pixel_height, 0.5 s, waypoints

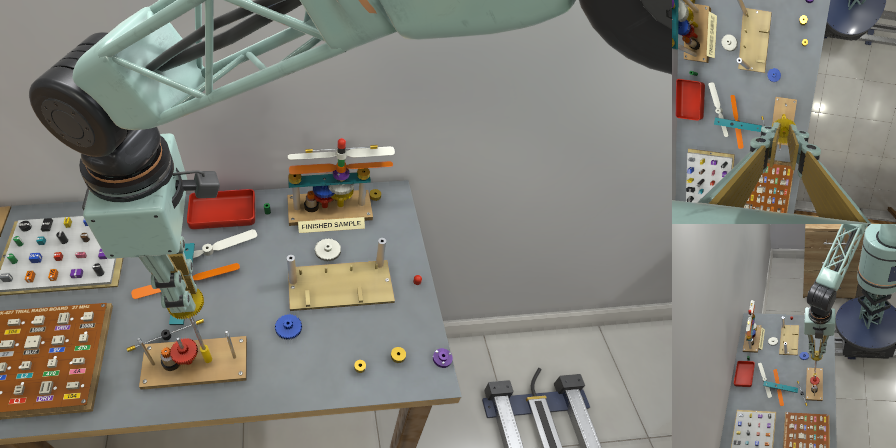R -214 651 407, 1 100 0, 9 0 -100, 17. Base. Camera 879, 0 78 63, 100 -1 0

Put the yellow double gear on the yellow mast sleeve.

R192321143500500501483 B500500500
